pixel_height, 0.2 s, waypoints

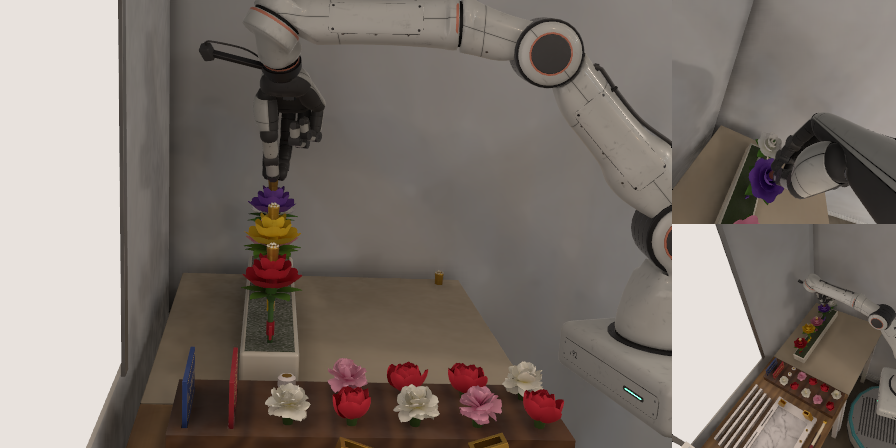R -93 299 1570, 0 100 0, 14 0 99, 0, tips 22 59 176, 34 72 178, 9 71 176, -14 57 89, -30 57 81. Base. Camera 553, 1 24 97, 100 -5 0

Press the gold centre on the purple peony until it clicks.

R274177240500500499500t501513495i498493498m499496499r500500496l501501497 B500500500
